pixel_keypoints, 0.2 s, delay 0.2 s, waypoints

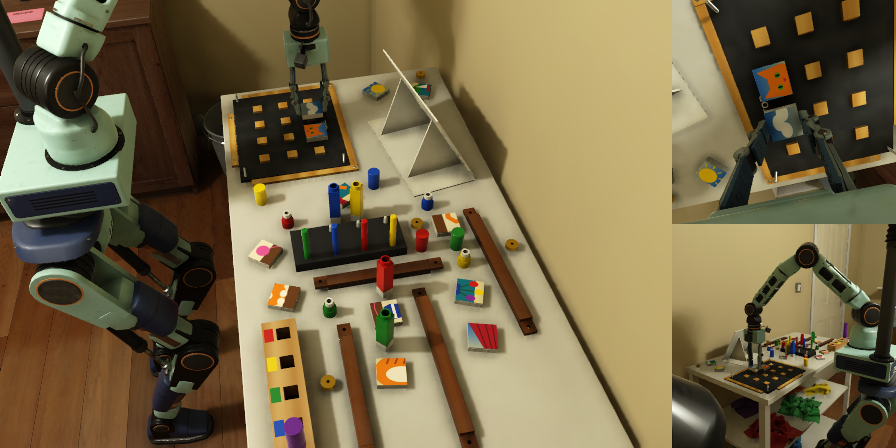R -61 -290 1474, 4 69 73, -98 15 -9, 49. Base. Camera 1730, -4 -68 -73

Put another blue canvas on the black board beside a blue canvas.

R471263508487324508462330508 B500500500
